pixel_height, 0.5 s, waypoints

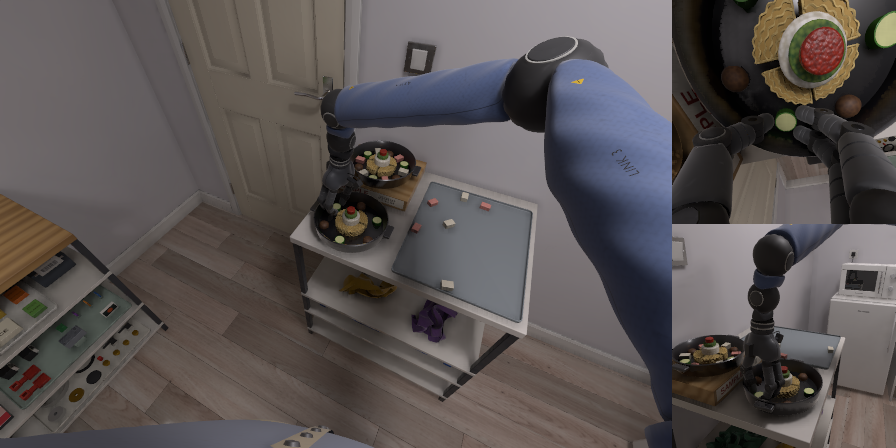R 3 706 720, -4 100 6, -72 2 -70, 26, tips 0 -25 177, 15 24 178, -15 24 179. Camera 740, 0 75 67, 100 0 0

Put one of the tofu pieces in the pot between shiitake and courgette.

R350193079498511500501t500500500i500500500m500500500
